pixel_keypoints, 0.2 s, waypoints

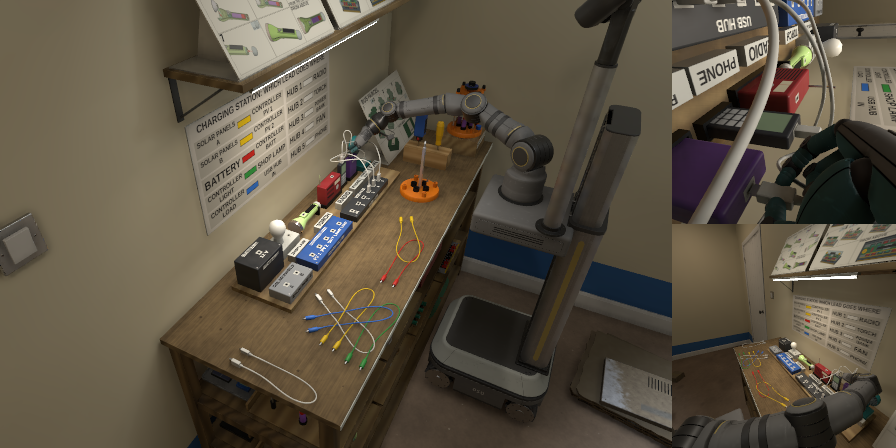R 53 -283 1837, -60 43 68, -46 50 -73, 3, tips 14 27 91, 17 48 92, 5 38 53. Base. Camera 1002, 0 -80 -60

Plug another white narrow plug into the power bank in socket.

R532367502514392499512394504t501507497i501493496m500501501 B500499500
